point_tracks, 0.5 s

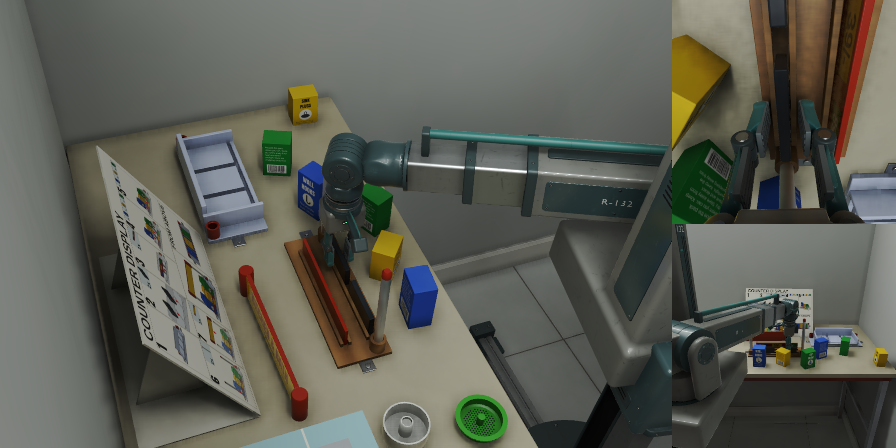R 6 56 1444, -5 70 71, -94 21 -27, 26. Base. Camera 1963, 4 -70 -71
0: (341.4, 206.7, 1.358)
1: (349.6, 250.3, 1.450)
2: (326.3, 255.9, 1.438)
base: (0.000, 0.000, 0.000)

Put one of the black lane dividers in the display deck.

0: (341.0, 207.0, 1.360)
1: (343.1, 252.5, 1.447)
2: (332.9, 254.9, 1.442)
